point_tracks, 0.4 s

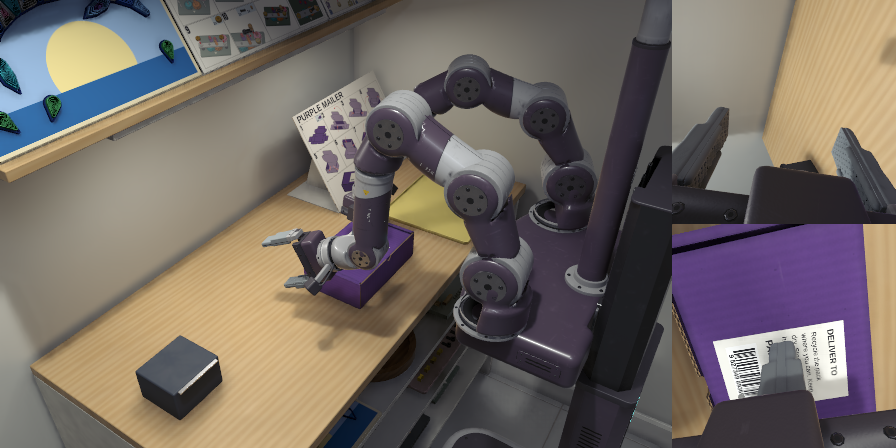R 52 49 1478, -13 87 47, -80 -37 46, 0. L -116 80 1286, -79 15 59, 41 84 34, 94. Base. Camera 962, -3 -83 -56
0: (364.4, 199.0, 1.422)
1: (360.0, 244.7, 1.474)
2: (353.3, 241.5, 1.483)
10: (324.5, 254.2, 1.215)
11: (291.7, 282.9, 1.306)
12: (267.7, 238.4, 1.267)
base: (0.000, 0.000, 0.000)

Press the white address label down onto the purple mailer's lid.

0: (376.3, 198.6, 1.399)
1: (371.4, 245.1, 1.451)
2: (364.4, 241.8, 1.460)
10: (323.0, 253.8, 1.213)
11: (290.2, 282.8, 1.303)
12: (265.9, 238.4, 1.264)
